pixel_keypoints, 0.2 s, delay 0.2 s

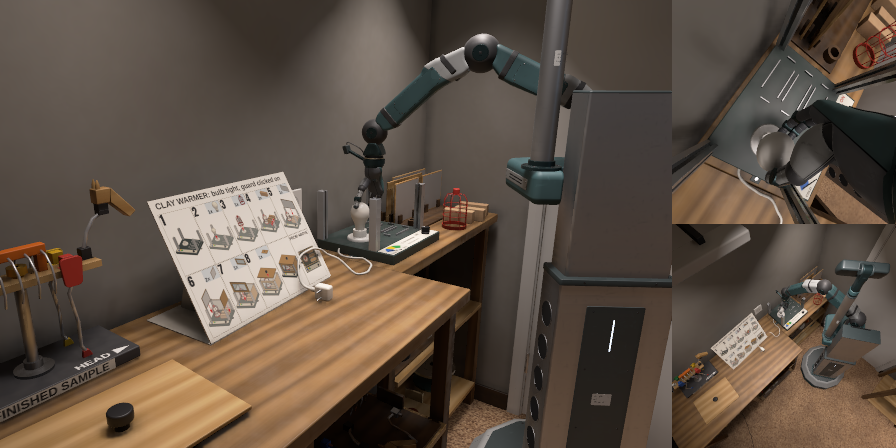R 79 -42 1498, -43 88 -20, 56 43 71, 53, tips 8 10 124, 23 78 126, 5 78 126. Base. Camera 471, 0 -96 -27

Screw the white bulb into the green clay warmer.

R547429483518471507532485490t514521498i498486498m499490498 B500500500
